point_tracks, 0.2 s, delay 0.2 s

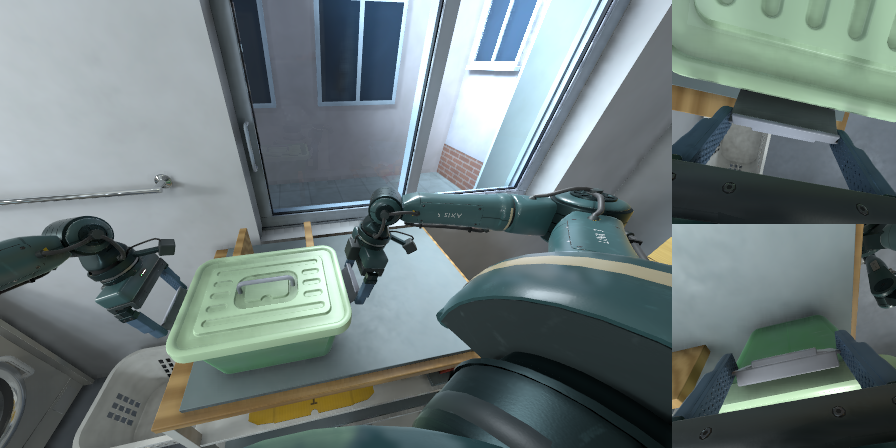R 44 135 540, -25 82 52, 17 57 -81, 100. L -355 179 480, 25 76 60, 19 57 -80, 100. Base. Camera 608, 0 -81 -58
0: (369.6, 240.5, 0.477)
1: (347.9, 261.7, 0.588)
2: (359.9, 300.1, 0.492)
10: (123.9, 271.0, 0.408)
11: (156.7, 333.4, 0.432)
12: (179.7, 284.4, 0.528)
base: (0.000, 0.000, 0.000)

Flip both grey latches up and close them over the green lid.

0: (369.5, 240.5, 0.477)
1: (347.4, 260.3, 0.592)
2: (360.5, 302.1, 0.487)
10: (123.8, 271.1, 0.408)
11: (155.4, 336.0, 0.428)
12: (180.4, 282.8, 0.532)
